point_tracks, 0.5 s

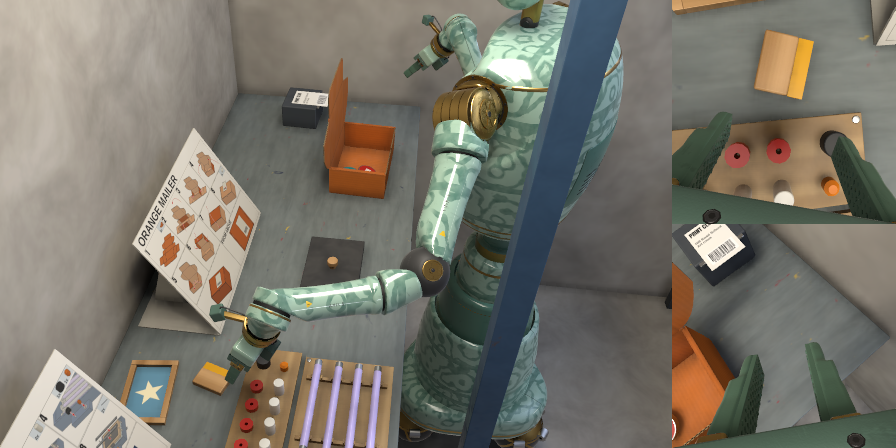R 224 -451 1916, -52 31 80, 60 -53 60, 34. L -184 270 1294, -34 58 74, 42 -61 68, 79. Base. Camera 1968, 1 -74 -67
0: (437.9, 47.5, 1.820)
1: (406.5, 72.6, 1.900)
2: (416.4, 65.5, 1.932)
10: (257.7, 331.7, 1.206)
11: (254.7, 341.4, 1.328)
12: (228.8, 378.7, 1.261)
base: (0.000, 0.000, 0.000)

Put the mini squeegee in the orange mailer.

10: (246.9, 334.7, 1.223)
11: (244.9, 344.1, 1.345)
12: (218.9, 381.1, 1.278)
